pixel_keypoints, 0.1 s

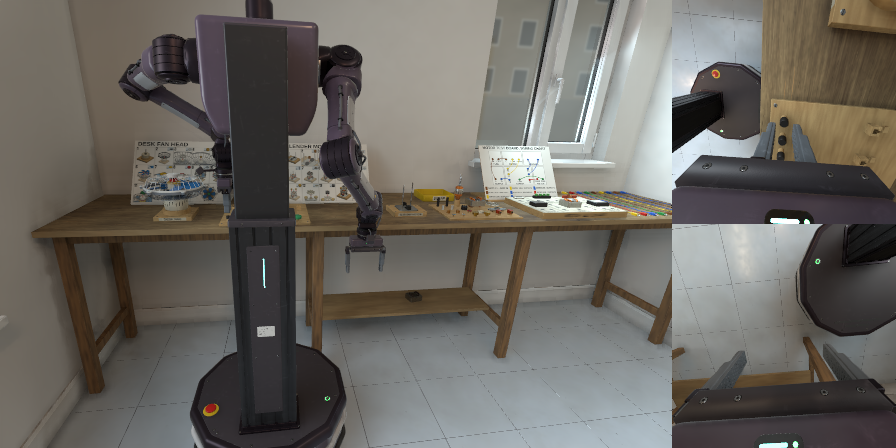R 102 159 1253, -3 95 31, -99 2 -15, 110. L -409 -59 1316, -3 95 31, -16 -31 94, 23. Base. Camera 1184, 3 -95 -31

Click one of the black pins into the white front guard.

R529518500 L389430501392475501391480501 B500500500
